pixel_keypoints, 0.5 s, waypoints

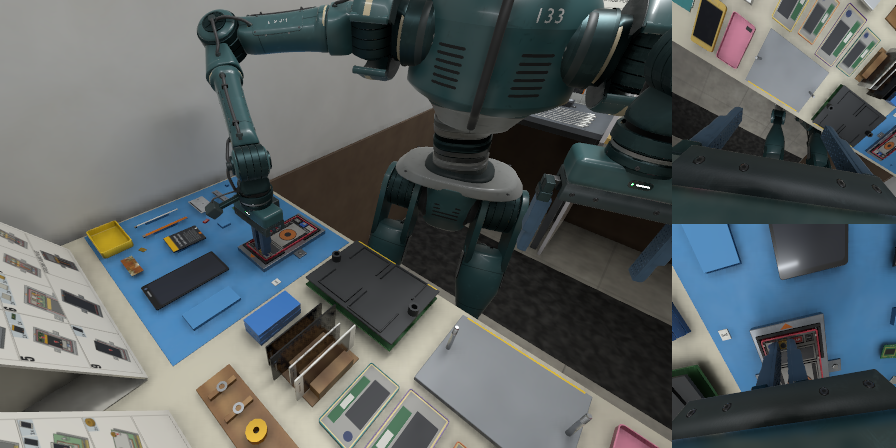R -162 50 735, -3 78 63, -72 -45 53, 10. L 288 34 389, -3 78 62, -92 -27 29, 110. Base. Camera 532, 3 -78 -62

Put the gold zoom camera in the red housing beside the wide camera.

R420467501432539498422526503
